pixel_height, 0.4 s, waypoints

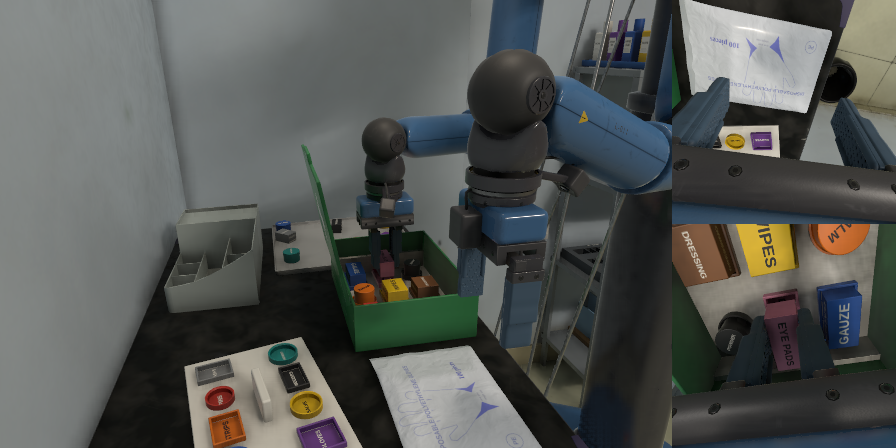R 73 378 806, 0 100 0, -99 0 -15, 26. L 153 272 445, -1 100 -1, 15 -1 -99, 94. Base. Camera 432, -2 35 94, 100 5 0

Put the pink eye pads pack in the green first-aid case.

R385263043500500500498 L490307160 B500500500
